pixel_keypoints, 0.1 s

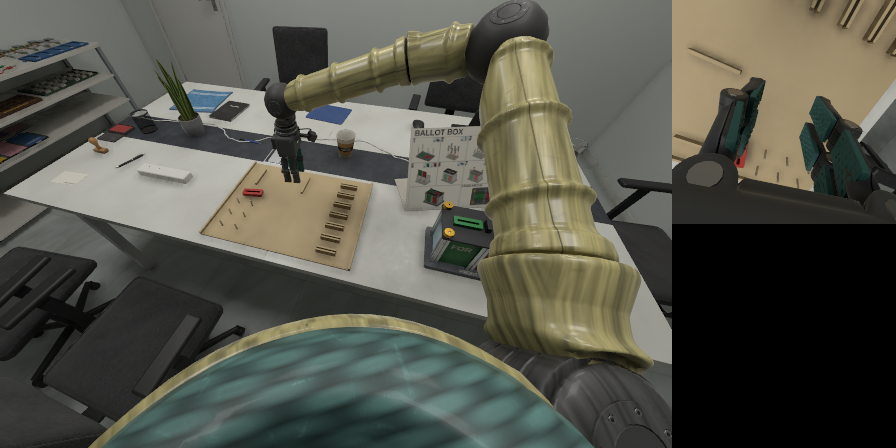R -140 -174 811, 1 63 77, -14 77 -63, 48. Base. Head -15 51. Camera 710, 0 -63 -78

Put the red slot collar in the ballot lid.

R437369520446408518441426518 B500500500 E500500
